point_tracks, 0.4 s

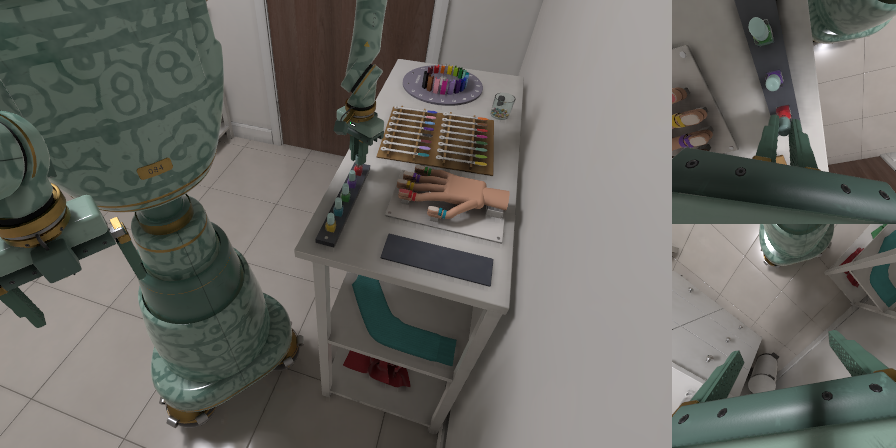R -309 84 512, 0 69 72, 81 -43 40, 110. L 56 -167 1020, 1 69 73, -70 -52 50, 15. Base. Camera 1486, 0 -69 -72
0: (37.3, 224.1, 0.425)
1: (30.5, 316.9, 0.486)
2: (140.1, 265.8, 0.538)
10: (359.2, 114.0, 0.933)
11: (352.5, 153.3, 1.028)
12: (362.6, 159.4, 1.011)
base: (0.000, 0.000, 0.000)

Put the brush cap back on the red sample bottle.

0: (37.2, 224.2, 0.425)
1: (30.4, 317.0, 0.486)
2: (140.0, 265.9, 0.538)
10: (358.9, 117.9, 0.940)
11: (354.0, 157.0, 1.035)
12: (360.7, 162.1, 1.020)
